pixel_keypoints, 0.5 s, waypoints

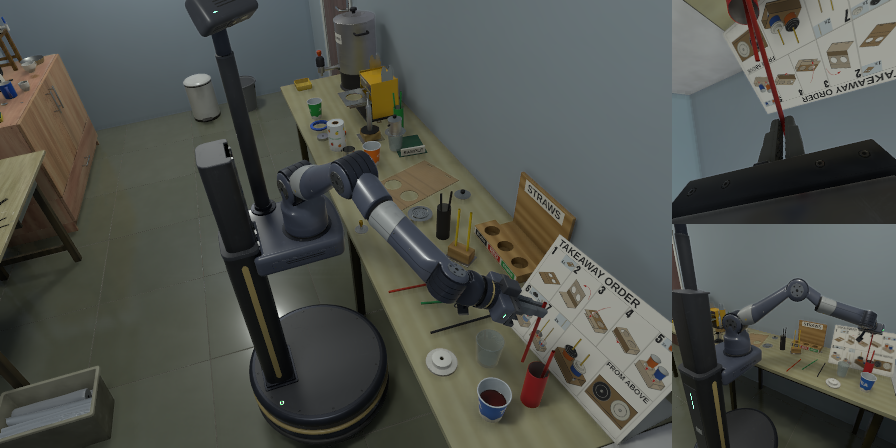R 439 185 1028, 93 29 21, 0 -59 81, 7. Base. Camera 1938, -11 -77 -63

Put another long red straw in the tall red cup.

R657627478712656461709637464 B500500500
